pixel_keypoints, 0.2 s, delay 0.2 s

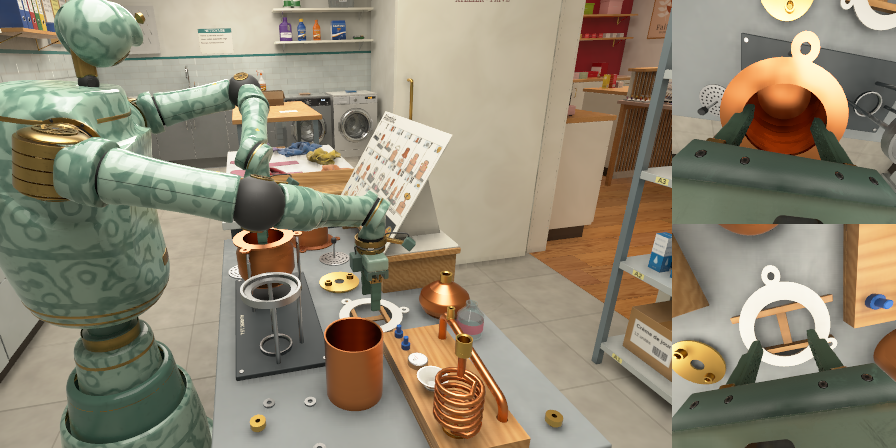R 80 168 995, 3 93 36, 21 35 -91, 62. L -177 40 1060, 4 93 36, 14 35 -92, 79. Base. Camera 582, -3 -93 -36

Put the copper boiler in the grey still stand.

R533537500 L422456501428539500426514505 B500500500
